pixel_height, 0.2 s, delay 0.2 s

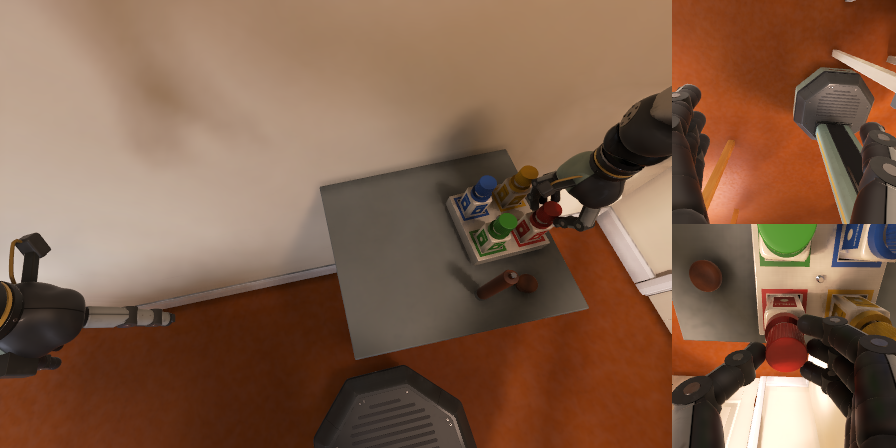R 379 565 274, -1 100 0, -32 -1 95, 33, tips 0 -24 145, 23 20 145, 0 27 147, -23 21 145. L -333 429 44, 0 100 0, 98 0 22, 126, tips 0 76 145, 23 -74 147, 0 -74 147, -23 -74 147. Base. Camera 707, -5 91 41, 100 6 0

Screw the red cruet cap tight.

R553209142501401500508t500493500i500508501m500501499r500507501 L106331278 B500500500
